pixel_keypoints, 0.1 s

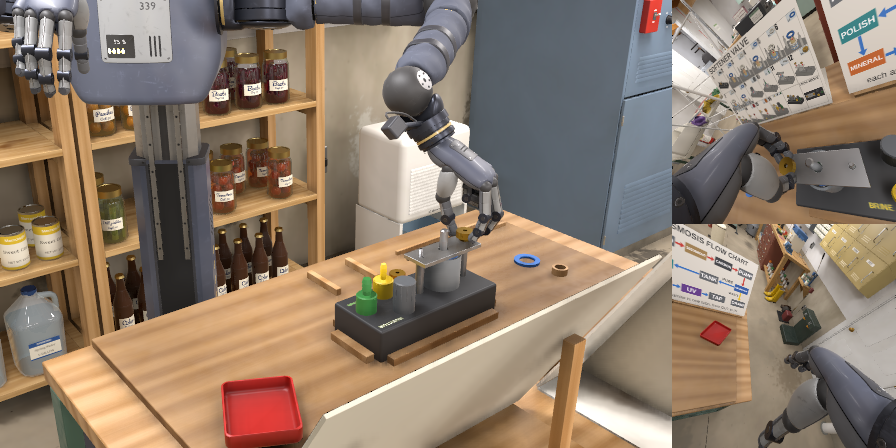R -340 -192 996, 0 92 40, 4 40 -92, 96, tips 15 -12 123, 21 106 124, 4 106 125, -13 107 122, -28 104 102. L 191 9 1153, -1 92 39, -90 -17 39, 18, tips 15 -30 124, 24 -63 125, 6 -64 124, -10 -40 59, -21 -40 54. Base. Camera 1445, 0 -92 -40

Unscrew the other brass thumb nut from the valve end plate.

R224138500t500500500 L633393499619507493635507506t503483494i498509497m500508497r500499498l500500499 B500500500
